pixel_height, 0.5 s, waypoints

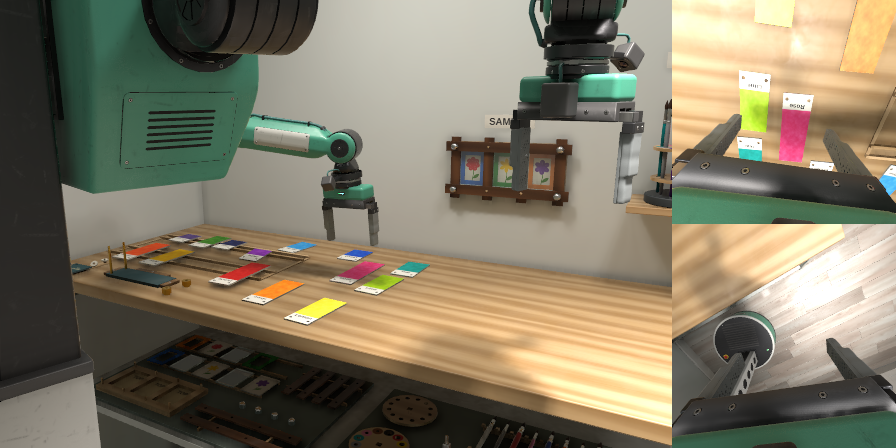R 261 104 641, 0 100 0, 66 0 -75, 110. L 32 317 1265, 7 100 2, -80 5 60, 110. Base. Camera 424, 0 22 98, 100 1 0

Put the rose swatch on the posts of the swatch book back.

R567185320500500500500 L343242094498488507500 B500500500
